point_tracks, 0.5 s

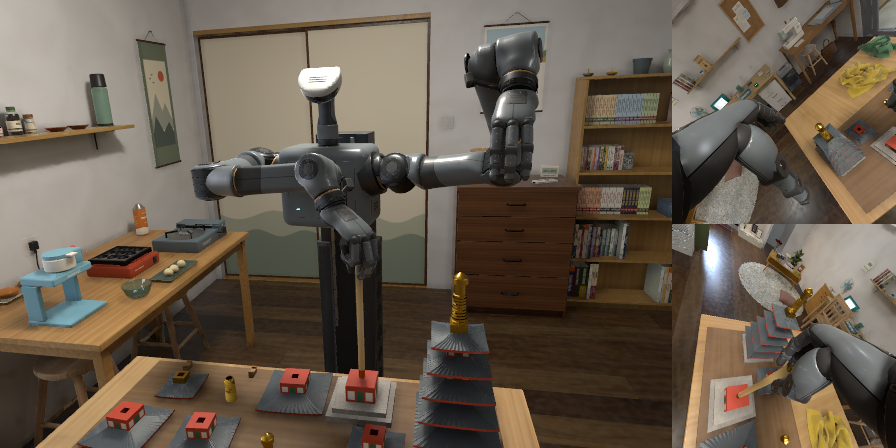R 46 92 932, 4 96 29, 65 19 -73, 21, tips 17 28 124, 25 66 125, 6 65 125, -13 40 66. L 295 -100 798, 4 96 28, 34 -27 90, 96, tips 17 13 122, 29 -106 123, 6 -107 125, -18 -107 121. Base. Camera 681, -4 -96 -28
0: (355.7, 211.7, 0.898)
1: (350.4, 265.1, 0.948)
2: (364.1, 270.4, 0.917)
3: (0.017, 0.028, 0.124)
4: (0.025, 0.066, 0.125)
5: (0.006, 0.065, 0.125)
6: (-0.013, 0.040, 0.066)
10: (506.4, 96.0, 0.765)
11: (502.2, 161.5, 0.850)
12: (501.4, 172.1, 0.746)
13: (0.017, 0.013, 0.122)
14: (0.029, -0.106, 0.123)
15: (0.006, -0.107, 0.125)
16: (-0.018, -0.107, 0.121)
base: (0.000, 0.000, 0.000)

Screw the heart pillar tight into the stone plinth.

0: (354.9, 211.8, 0.897)
1: (349.4, 268.2, 0.931)
2: (363.4, 267.7, 0.930)
3: (0.017, 0.034, 0.124)
4: (0.024, 0.060, 0.125)
5: (0.006, 0.059, 0.125)
10: (507.0, 96.3, 0.765)
11: (502.8, 161.7, 0.850)
12: (502.0, 172.3, 0.746)
